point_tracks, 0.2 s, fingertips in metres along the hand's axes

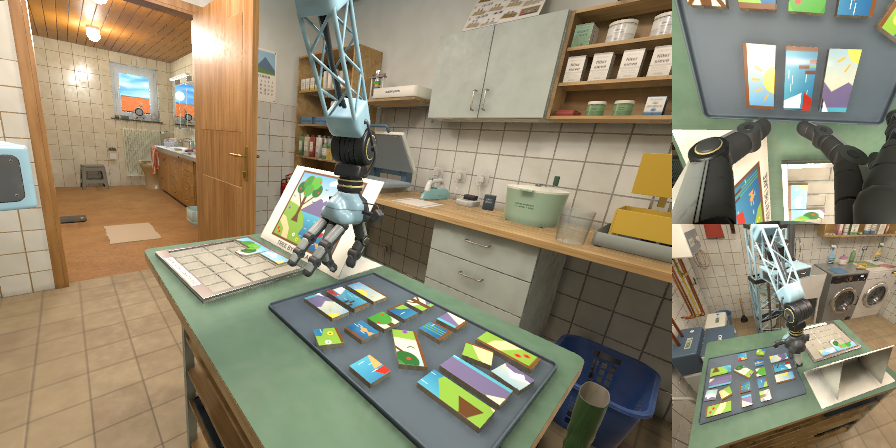R 15 92 761, -9 96 26, -76 10 -64, 33, tips 0 -29 176, 30 124 157, 0 27 178, -30 124 157. Base. Camera 363, 8 -96 -26
0: (346.0, 213.2, 0.731)
1: (349.1, 258.5, 0.778)
2: (332.9, 262.3, 0.744)
3 thumb: (0.000, -0.029, 0.176)
4 index: (0.030, 0.124, 0.157)
5 middle: (0.000, 0.027, 0.178)
6 ring: (-0.030, 0.124, 0.157)
base: (0.000, 0.000, 0.000)

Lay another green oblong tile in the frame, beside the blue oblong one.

0: (363.9, 221.5, 0.722)
1: (366.5, 266.9, 0.769)
2: (350.6, 271.1, 0.736)
